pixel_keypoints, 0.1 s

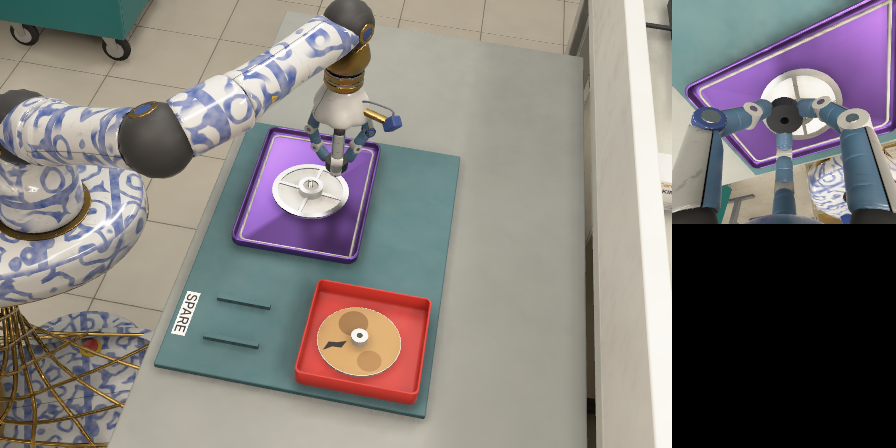R 2 -105 1451, -6 70 71, -89 28 -36, 28, tips 0 -22 145, 19 12 146, -19 11 146. Base. Camera 1057, 6 -69 -72

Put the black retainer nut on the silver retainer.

R487317499491400498474411500t500527485i465480474m535480473 B500500500
